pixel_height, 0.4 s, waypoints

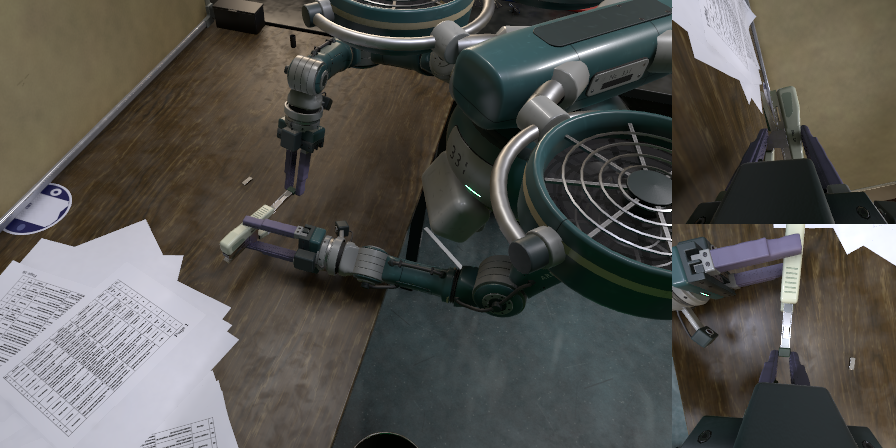R -83 754 766, -15 97 -20, -82 0 57, 16. L -158 758 648, -95 -4 30, 7 -99 10, 46. Camera 834, 0 75 66, 100 0 0

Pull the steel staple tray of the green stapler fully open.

R294185080500499499511 L249233077500500500491
